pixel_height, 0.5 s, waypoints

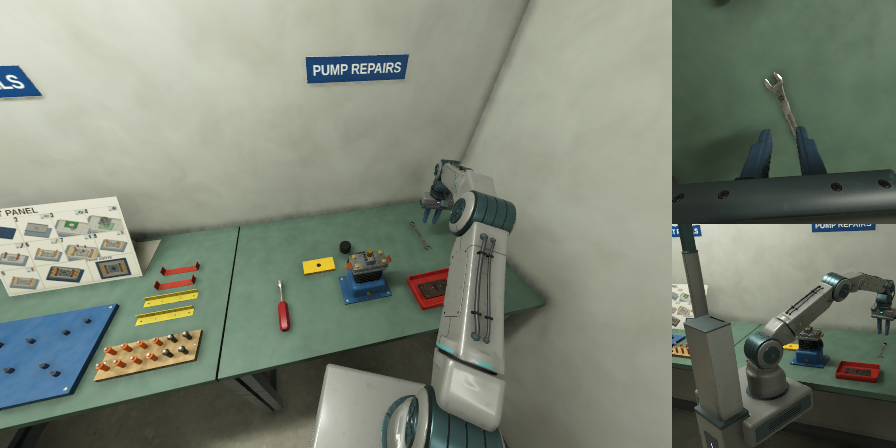R 382 611 678, 0 100 -1, -99 1 11, 26. Base. Head 11 43. Camera 724, 0 68 73, 100 0 0

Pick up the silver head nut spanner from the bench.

R422231034500466500500 B500500500 E499500
